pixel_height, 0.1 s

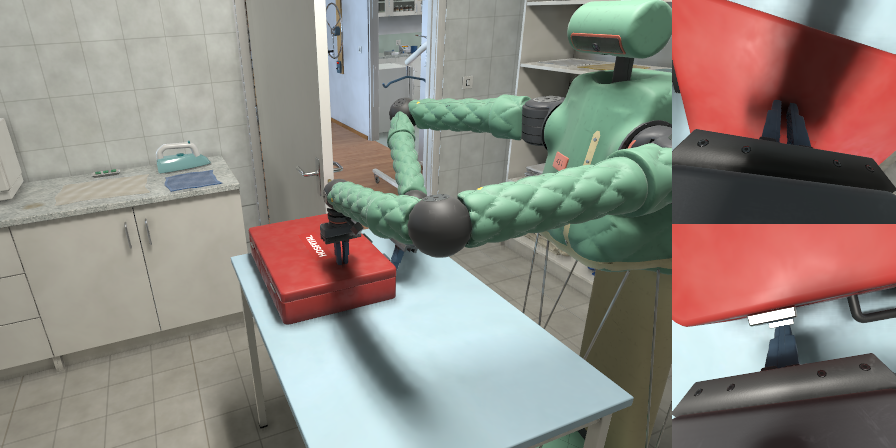R 149 752 1336, -32 94 -12, -36 0 93, 0. L -11 690 1278, 1 100 1, -93 1 -36, 10. Base. Camera 808, -2 41 91, 100 4 0

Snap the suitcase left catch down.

R397260068500500501512 L343254135502500500509
